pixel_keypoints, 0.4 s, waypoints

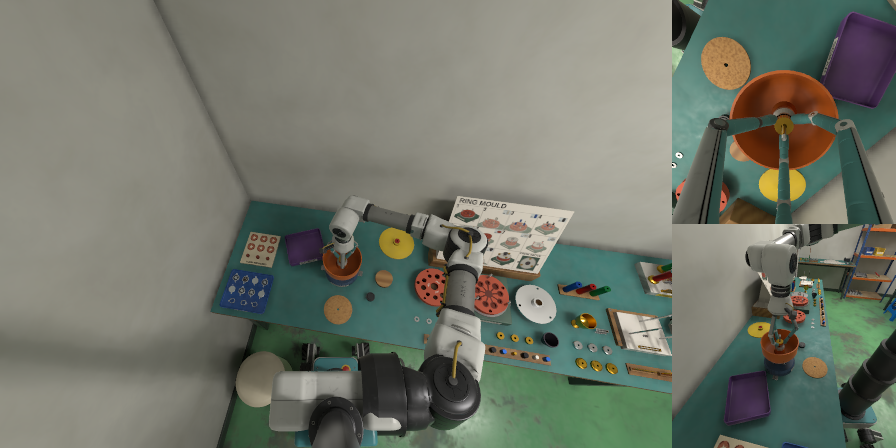R 26 141 1156, 0 48 87, 2 -87 48, 24, tips 0 -18 199, 16 9 199, -16 9 199. Base. Camera 1226, 0 -48 -88

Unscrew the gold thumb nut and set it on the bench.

R506532499508554504502546495t500513496i485488494m517492494 B501501500
